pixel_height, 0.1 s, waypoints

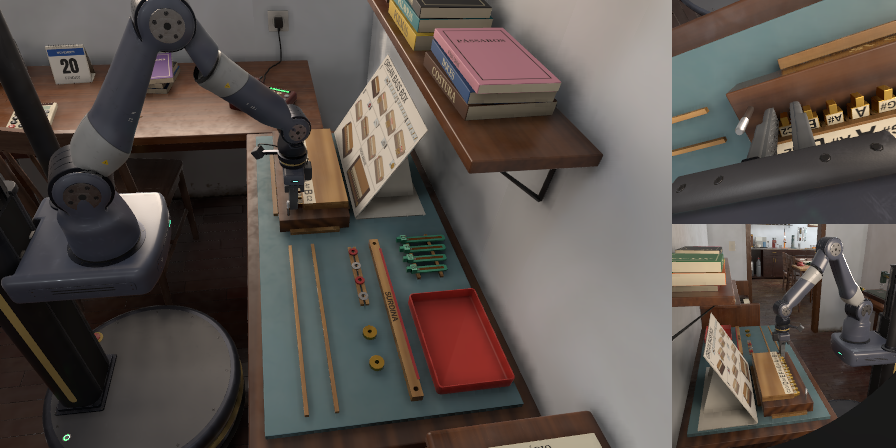R -78 762 899, -1 100 -1, -14 1 99, 17. Base. Camera 830, 3 68 73, 100 -4 0

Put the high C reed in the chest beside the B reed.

R292200068500500499501 B500501500
